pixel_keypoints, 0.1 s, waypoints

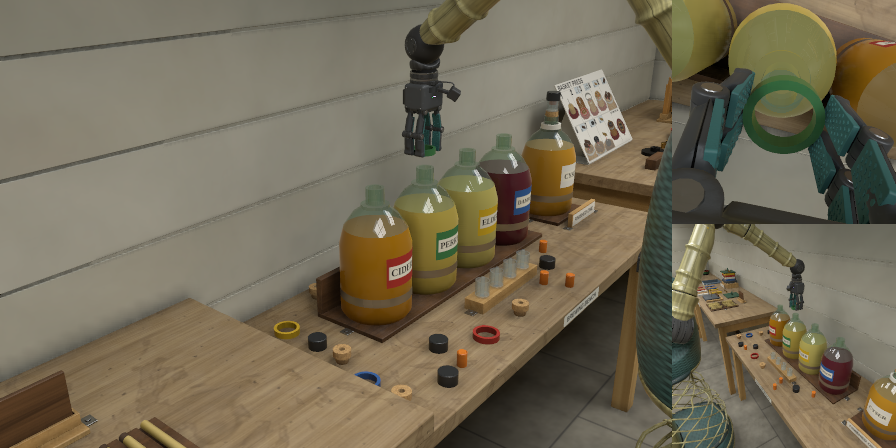R 204 -183 1577, 3 93 37, -67 29 -69, 55. Base. Camera 770, -3 -93 -36

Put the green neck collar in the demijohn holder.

R588329510594400507579409512 B501500500
